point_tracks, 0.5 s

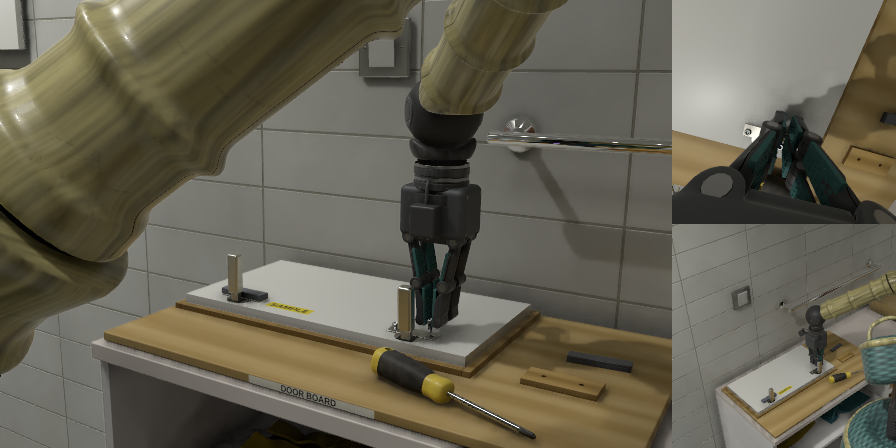R 120 98 872, 0 98 21, 84 12 -53, 7. Camera 344, 0 -98 -21
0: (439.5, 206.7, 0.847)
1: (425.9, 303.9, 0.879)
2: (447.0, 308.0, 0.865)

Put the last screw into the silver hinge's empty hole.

0: (441.0, 208.1, 0.845)
1: (430.2, 306.0, 0.876)
2: (445.7, 309.0, 0.865)
